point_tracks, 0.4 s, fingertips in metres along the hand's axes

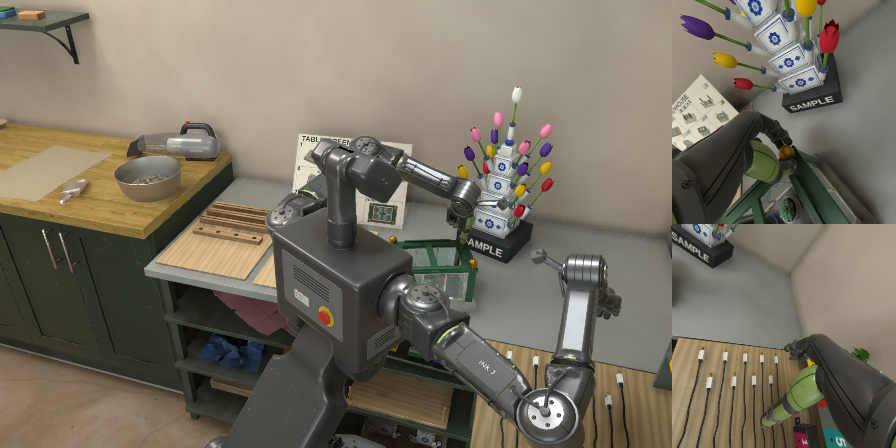R 525 209 1189, 1 85 53, 74 -36 57, 96, tips 15 -12 123, 21 106 124, 4 106 125, -13 107 122, -28 104 102. L 375 38 1637, 1 85 53, -20 52 -83, 20, tips 15 -29 125, 23 -64 126, 7 -65 125, -10 -40 66, -21 -39 60. Base. Camera 1065, -1 -85 -53
0: (593.8, 276.0, 1.125)
1: (566.8, 333.7, 1.156)
2: (593.5, 308.8, 1.222)
3 thumb: (0.015, -0.012, 0.123)
4 index: (0.021, 0.106, 0.124)
5 middle: (0.004, 0.106, 0.125)
6 ring: (-0.013, 0.107, 0.122)
7 little: (-0.028, 0.104, 0.102)
10: (466.9, 200.3, 1.573)
11: (462.3, 239.5, 1.620)
12: (462.3, 232.1, 1.653)
13 thumb: (0.015, -0.029, 0.125)
14 index: (0.023, -0.064, 0.126)
15 middle: (0.007, -0.065, 0.125)
16 ring: (-0.010, -0.040, 0.066)
17 little: (-0.021, -0.039, 0.060)
base: (0.000, 0.000, 0.000)

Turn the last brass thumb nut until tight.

0: (593.5, 275.8, 1.125)
1: (566.6, 333.5, 1.156)
2: (593.2, 308.5, 1.222)
10: (466.6, 200.4, 1.572)
11: (461.6, 237.8, 1.627)
12: (462.4, 233.8, 1.645)
13 thumb: (0.015, -0.035, 0.123)
14 index: (0.023, -0.061, 0.124)
15 middle: (0.006, -0.062, 0.124)
16 ring: (-0.010, -0.040, 0.061)
17 little: (-0.020, -0.040, 0.055)
